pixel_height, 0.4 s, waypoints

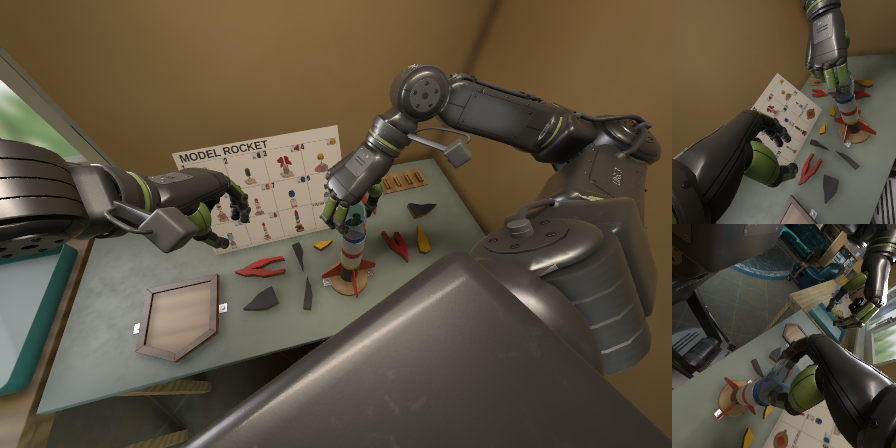R 33 376 262, 0 100 -2, -83 -1 -55, 42, tips 16 17 124, 23 74 125, 5 75 125, -10 43 56, -22 42 51. L -162 321 207, 7 100 2, -30 4 -95, 33, tips 15 -23 125, 24 -70 125, 6 -71 125, -10 -40 66, -22 -39 59. Base. Camera 674, 0 83 55, 100 0 0

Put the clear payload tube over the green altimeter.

R354218296485499506484t502535490i498482496m500483495r500500500l501499501 L230227353500500500501t500500500m500500500r500500500l501500500 B500500500
